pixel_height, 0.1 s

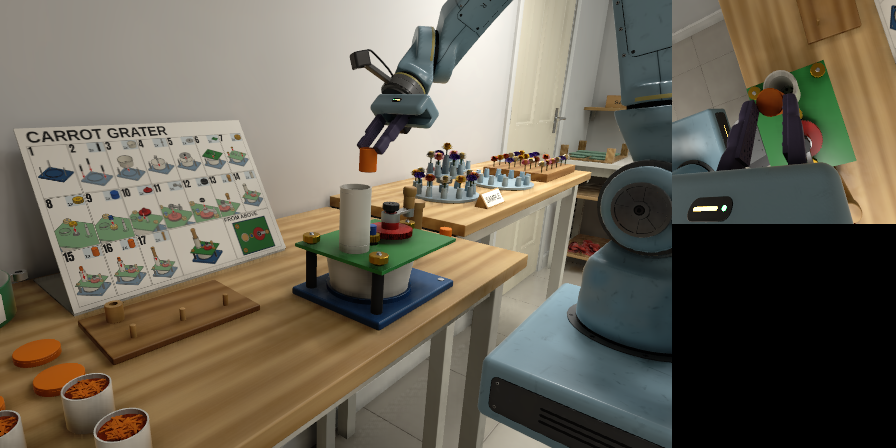R 50 74 707, -55 70 -45, -63 1 78, 26. Camera 328, 0 28 96, 100 -2 0

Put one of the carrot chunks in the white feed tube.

R357150242500500500498
